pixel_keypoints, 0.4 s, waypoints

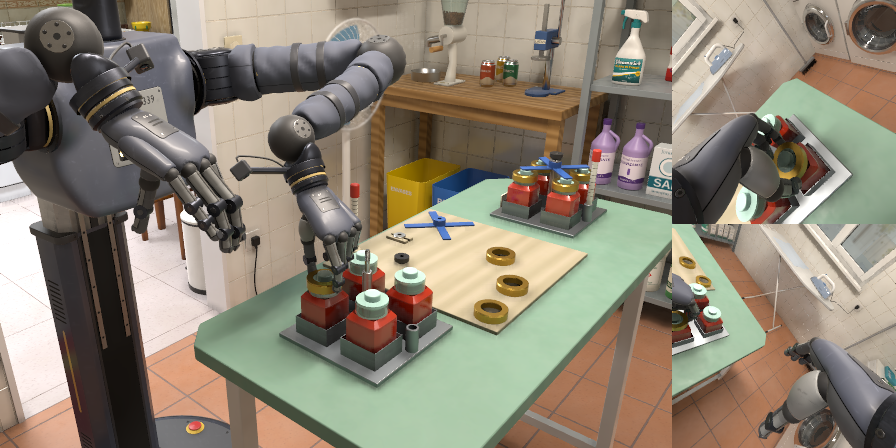R -164 5 681, 1 92 39, 96 9 -26, 96, tips 15 -12 123, 21 106 124, 4 106 125, -13 107 122, -28 104 102. L -17 82 955, 2 92 40, -59 -31 75, 32, tips 15 -13 124, 14 -77 125, 6 -44 67, -9 -40 60, -21 -40 54. Base. Camera 557, -1 -92 -39

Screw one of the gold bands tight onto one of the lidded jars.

R339346500 L487470500489570498488587502t501477496i503523495m500499495r499498497l500499498 B500500500
